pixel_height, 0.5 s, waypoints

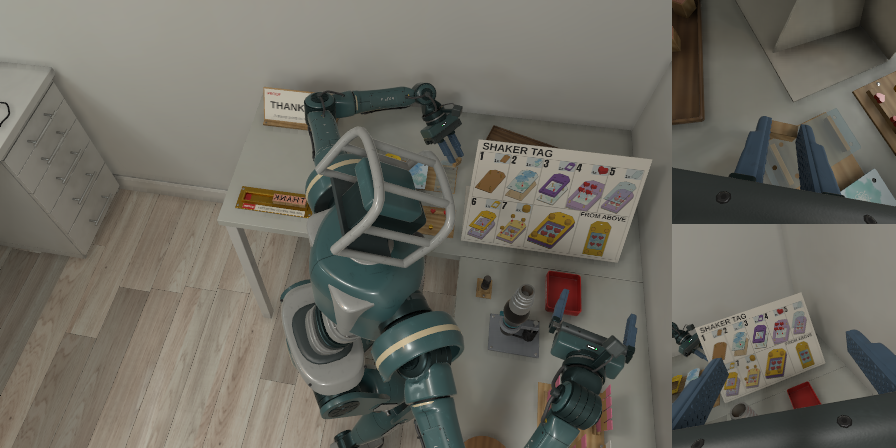R 424 1015 432, 43 20 88, 90 0 -44, 110. L 276 1363 1074, 46 71 -53, -75 -1 -66, 24. Base. Camera 1434, -5 85 53, 100 6 0

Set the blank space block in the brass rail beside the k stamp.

R595308419500500500500 L454155072500499500476 B414489619
